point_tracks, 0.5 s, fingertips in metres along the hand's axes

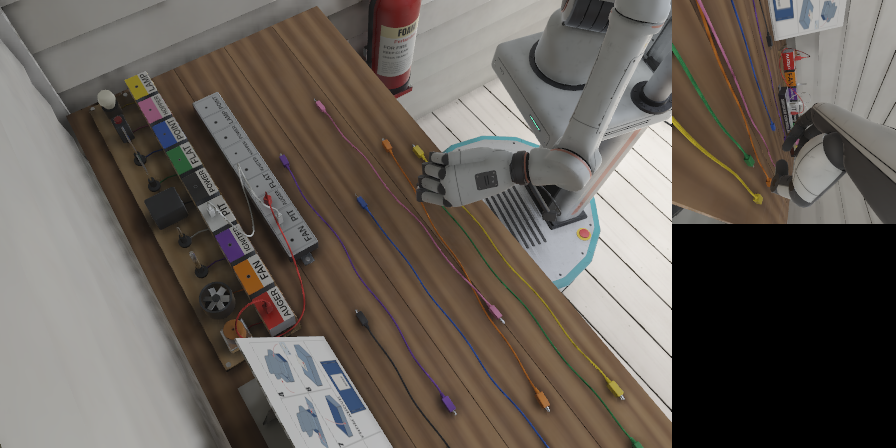R 207 -98 1228, -43 -23 87, -87 38 -32, 7, tips 25 46 155, 25 87 157, 9 61 105, -14 57 94, -31 56 84. Base. Camera 1119, 0 -46 -89
0: (466.4, 186.8, 1.123)
1: (436.5, 174.9, 1.233)
2: (426.2, 179.5, 1.224)
3 thumb: (0.025, 0.046, 0.155)
4 index: (0.025, 0.087, 0.157)
5 middle: (0.009, 0.061, 0.105)
6 ring: (-0.014, 0.057, 0.094)
7 little: (-0.031, 0.056, 0.084)
base: (0.000, 0.000, 0.000)

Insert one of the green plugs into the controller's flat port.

0: (473.7, 196.5, 1.147)
1: (442.7, 183.0, 1.254)
2: (432.7, 187.8, 1.245)
3 thumb: (0.025, 0.045, 0.155)
6 ring: (-0.014, 0.057, 0.093)
7 little: (-0.030, 0.056, 0.084)
